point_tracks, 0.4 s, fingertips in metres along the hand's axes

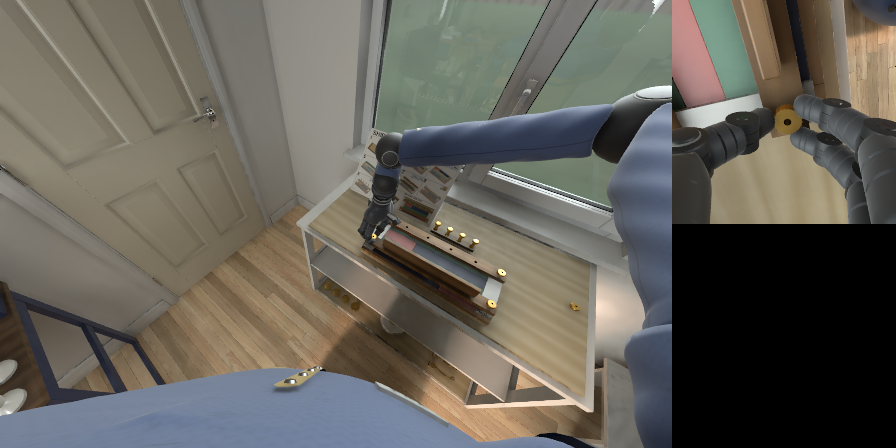R 146 41 859, 0 64 76, -81 45 -38, 13, tips 0 -19 176, 15 17 178, -15 17 177. Base. Camera 1515, 0 -65 -76
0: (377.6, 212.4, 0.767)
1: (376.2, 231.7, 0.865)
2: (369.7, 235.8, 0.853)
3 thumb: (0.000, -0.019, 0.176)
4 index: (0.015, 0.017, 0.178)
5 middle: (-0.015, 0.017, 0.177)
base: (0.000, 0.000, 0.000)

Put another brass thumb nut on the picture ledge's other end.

0: (378.4, 213.2, 0.767)
1: (376.1, 234.6, 0.858)
2: (370.9, 234.2, 0.859)
3 thumb: (0.000, -0.015, 0.175)
4 index: (0.015, 0.013, 0.177)
5 middle: (-0.015, 0.014, 0.176)
